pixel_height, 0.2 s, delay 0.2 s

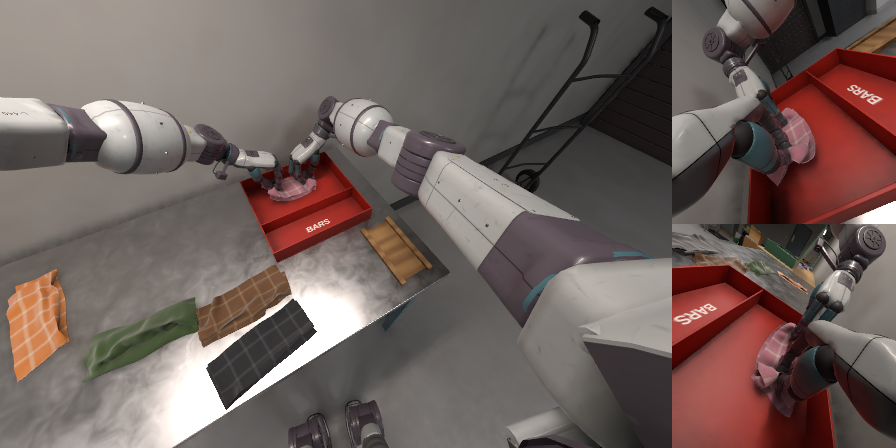R -118 641 673, -10 99 -7, -86 -12 -49, 0, tips 21 52 151, 32 70 154, 5 69 153. L -227 616 611, 11 99 5, -86 12 -49, 0, tips 21 -53 152, 30 -70 155, 6 -68 154. Base. Head -14 54. Camera 672, 0 81 58, 100 0 0

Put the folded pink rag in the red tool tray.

R305176027500500500500t504525489i497481492m501492496 L274186037t502489496i499511496m500504498 B500500500 E501500
